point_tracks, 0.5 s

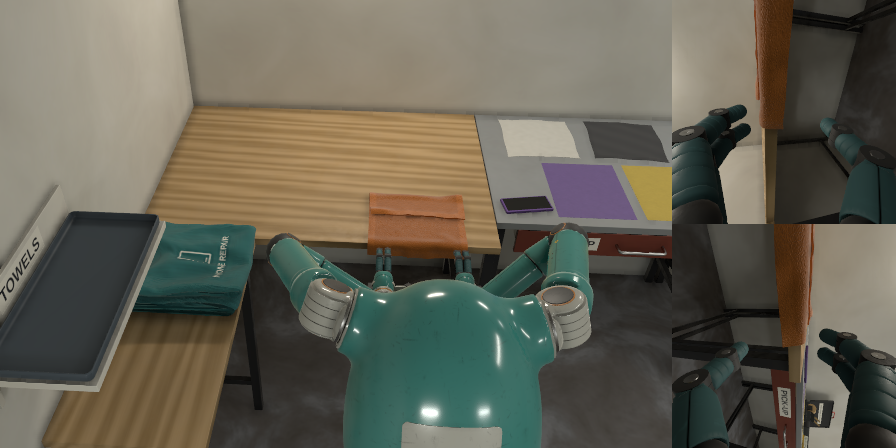R 350 128 1882, 4 -44 90, 1 -90 -44, 79, tips 0 -49 146, 12 47 147, -12 46 147. L 134 121 1899, 5 -46 89, -1 89 46, 80, tips 0 50 146, 12 -49 146, -12 -46 147. Base. Camera 2074, 0 -78 -63
0: (463.7, 290.2, 1.775)
1: (456.6, 282.7, 1.904)
2: (459.7, 252.6, 1.861)
3: (0.000, -0.049, 0.146)
4: (0.012, 0.047, 0.147)
5: (-0.012, 0.046, 0.147)
10: (382.1, 288.1, 1.792)
11: (380.8, 280.0, 1.922)
12: (382.4, 250.1, 1.876)
13: (0.000, 0.050, 0.146)
14: (0.012, -0.049, 0.146)
15: (-0.012, -0.046, 0.147)
base: (0.000, 0.000, 0.000)

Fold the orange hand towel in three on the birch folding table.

0: (462.2, 282.4, 1.798)
1: (455.3, 274.4, 1.926)
2: (458.1, 246.8, 1.886)
3: (0.000, -0.045, 0.146)
4: (0.012, 0.043, 0.147)
5: (-0.012, 0.043, 0.147)
10: (381.2, 280.4, 1.816)
11: (380.1, 271.7, 1.943)
12: (381.5, 244.6, 1.901)
13: (0.000, 0.045, 0.146)
14: (0.012, -0.044, 0.146)
15: (-0.012, -0.043, 0.147)
